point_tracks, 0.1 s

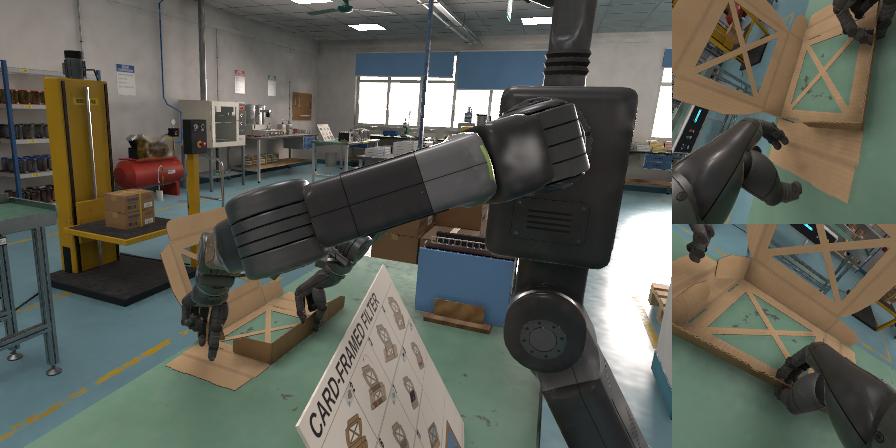R -54 236 1102, 5 100 6, -87 1 49, 0, tips 15 39 123, 24 49 123, 5 51 122, -10 42 56, -21 41 51. L -242 232 906, -12 99 7, 38 11 -92, 59, tips 15 -11 124, 24 -84 126, 6 -84 125, -10 -40 66, -21 -39 60. Base. Camera 502, 4 -97 -23
0: (308.9, 273.6, 1.095)
1: (315.2, 325.2, 1.098)
2: (308.0, 324.4, 1.107)
3: (0.015, 0.039, 0.123)
4: (0.024, 0.049, 0.123)
5: (0.005, 0.051, 0.122)
6: (-0.010, 0.042, 0.056)
7: (-0.021, 0.041, 0.051)
10: (214.9, 283.2, 0.897)
11: (211.4, 352.3, 0.870)
12: (205.7, 337.9, 0.942)
13: (0.015, -0.011, 0.124)
14: (0.024, -0.084, 0.126)
15: (0.006, -0.084, 0.125)
16: (-0.010, -0.040, 0.066)
17: (-0.021, -0.039, 0.060)
base: (0.000, 0.000, 0.000)

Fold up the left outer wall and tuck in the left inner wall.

0: (310.7, 278.5, 1.096)
1: (317.8, 330.0, 1.098)
2: (310.5, 329.3, 1.108)
3: (0.020, 0.074, 0.104)
4: (0.020, 0.037, 0.117)
5: (0.005, 0.038, 0.116)
7: (-0.021, 0.040, 0.052)
10: (216.0, 285.5, 0.889)
11: (207.3, 355.4, 0.861)
12: (208.3, 339.5, 0.938)
13: (0.015, -0.009, 0.124)
14: (0.023, -0.085, 0.126)
